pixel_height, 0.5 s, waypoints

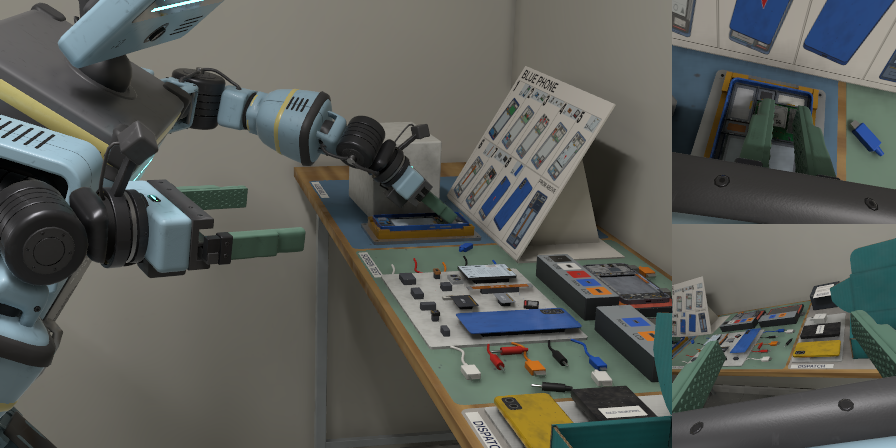R -65 288 996, 87 7 50, 49 8 -87, 110. L 206 546 1928, 76 64 13, 17 0 -99, 18. Base. Camera 585, 0 28 96, 100 -1 0

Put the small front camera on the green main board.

R262216297500500500500 L447197071500500503500 B500500500
